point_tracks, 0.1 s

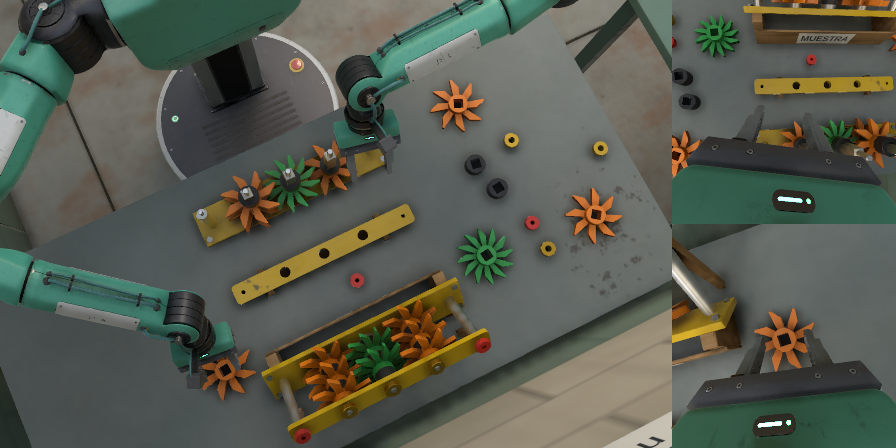R -229 286 1272, 17 61 78, -94 34 -6, 57. L 67 -102 1227, 12 63 77, -97 24 -4, 57. Base. Camera 1367, 1 -17 -99
0: (198.5, 339.9, 1.179)
1: (237.3, 361.5, 1.275)
2: (200.0, 375.3, 1.270)
10: (364.6, 122.1, 1.134)
11: (350.4, 174.2, 1.225)
12: (389.7, 164.5, 1.228)
base: (0.000, 0.000, 0.000)

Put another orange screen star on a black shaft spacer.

0: (198.4, 339.9, 1.179)
1: (237.2, 361.5, 1.275)
2: (199.9, 375.3, 1.270)
10: (391.3, 110.5, 1.149)
11: (375.1, 162.4, 1.240)
12: (413.9, 153.1, 1.243)
